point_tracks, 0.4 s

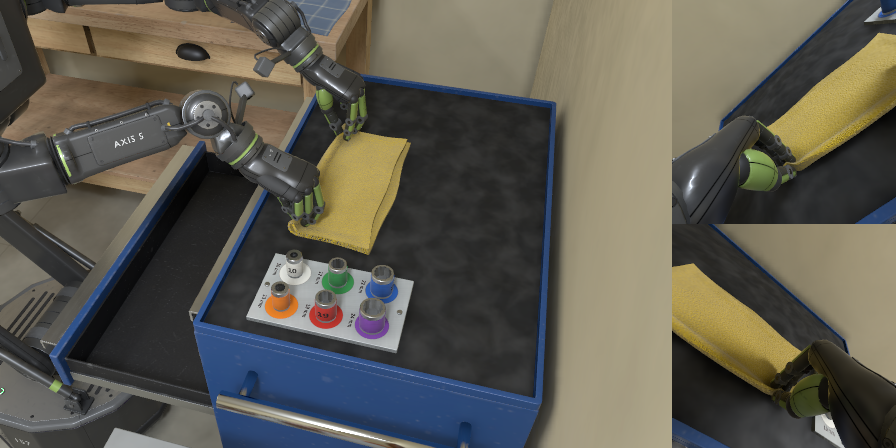R -52 -14 1010, 14 73 67, 96 6 -26, 0, tips 15 37 125, 25 49 125, 6 52 126, -10 40 61, -21 40 55. L 16 -167 1168, 13 74 66, -93 -15 35, 0, tips 16 -38 125, 22 -52 126, 7 -51 125, -10 -40 62, -21 -40 56. Base. Camera 1674, 0 -72 -70
0: (287.5, 152.2, 0.930)
1: (295.7, 213.5, 1.013)
2: (307.9, 214.3, 1.008)
3: (0.015, 0.037, 0.125)
4: (0.025, 0.049, 0.125)
5: (0.006, 0.052, 0.126)
6: (-0.010, 0.040, 0.061)
7: (-0.021, 0.040, 0.055)
10: (335.6, 70.6, 1.089)
11: (338.8, 129.7, 1.171)
12: (349.1, 130.8, 1.164)
13: (0.016, -0.038, 0.125)
14: (0.022, -0.052, 0.126)
15: (0.007, -0.051, 0.125)
16: (-0.010, -0.040, 0.062)
17: (-0.021, -0.040, 0.056)
base: (0.000, 0.000, 0.000)

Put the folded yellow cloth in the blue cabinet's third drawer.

0: (286.2, 126.7, 0.899)
1: (294.6, 192.1, 0.982)
2: (307.1, 192.8, 0.977)
3: (0.020, 0.074, 0.106)
4: (0.018, 0.031, 0.117)
5: (0.005, 0.034, 0.115)
6: (-0.009, 0.041, 0.057)
7: (-0.021, 0.041, 0.052)
10: (336.5, 46.5, 1.058)
11: (339.6, 108.9, 1.141)
12: (350.2, 110.0, 1.134)
13: (0.020, -0.077, 0.106)
14: (0.019, -0.034, 0.118)
15: (0.004, -0.034, 0.116)
16: (-0.010, -0.041, 0.057)
17: (-0.021, -0.041, 0.053)
base: (0.000, 0.000, 0.001)
